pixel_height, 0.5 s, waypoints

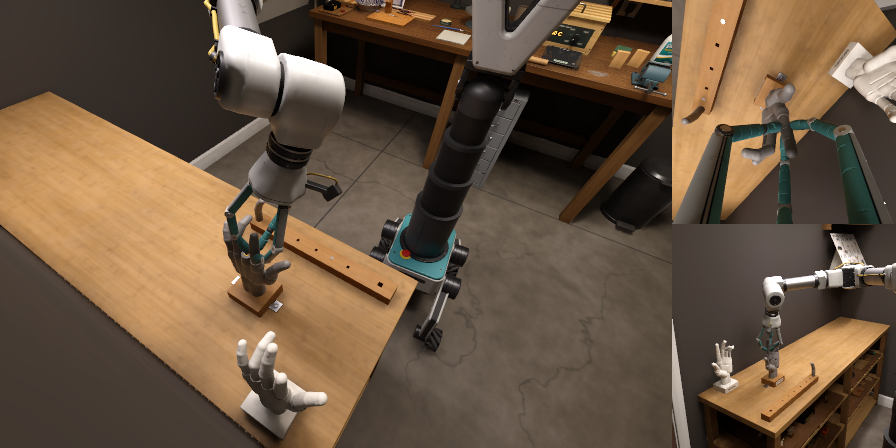R -128 458 329, -34 93 -10, -48 -27 -83, 13, tips 0 -10 198, 13 9 199, -10 8 199. Base. Camera 653, 3 76 65, 100 -3 0

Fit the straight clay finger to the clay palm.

R253248194500500500504t500497500i502500500m498501500 B500500500
